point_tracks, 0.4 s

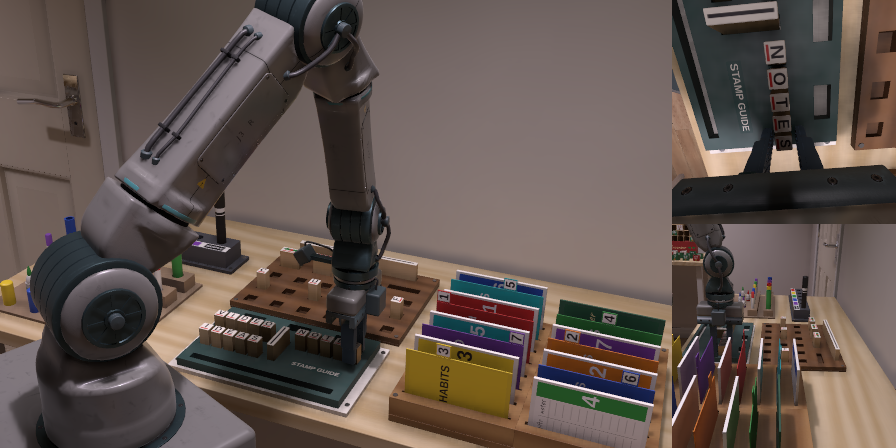R 27 194 1249, -1 91 41, 39 -38 84, 26. Base. Camera 1532, 1 -91 -41
0: (353.9, 280.3, 1.199)
1: (347.0, 356.3, 1.230)
2: (358.1, 341.2, 1.268)
base: (0.000, 0.000, 0.000)

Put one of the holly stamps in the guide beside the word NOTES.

0: (354.6, 258.6, 1.198)
1: (347.6, 335.2, 1.229)
2: (358.8, 320.7, 1.267)
